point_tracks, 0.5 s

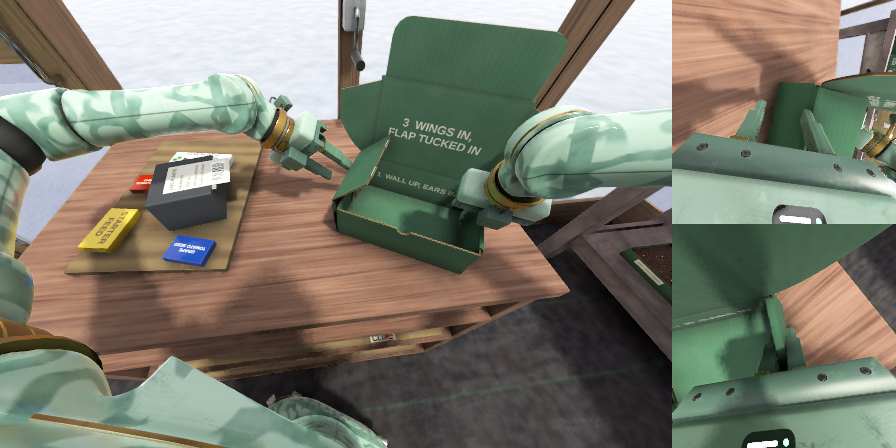R 258 -13 428, 14 28 95, 93 30 -22, 9. L -1 -116 466, 73 32 60, 67 -19 -72, 50. Base. Camera 371, 0 -61 -80
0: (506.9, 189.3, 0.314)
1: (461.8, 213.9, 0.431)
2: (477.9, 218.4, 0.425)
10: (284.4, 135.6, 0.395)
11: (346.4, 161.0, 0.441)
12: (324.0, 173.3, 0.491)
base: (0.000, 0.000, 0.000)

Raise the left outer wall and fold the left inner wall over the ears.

0: (505.0, 190.1, 0.318)
1: (461.3, 215.0, 0.434)
2: (476.2, 219.0, 0.428)
10: (314.4, 127.5, 0.359)
11: (375.4, 159.0, 0.413)
12: (346.8, 170.6, 0.461)
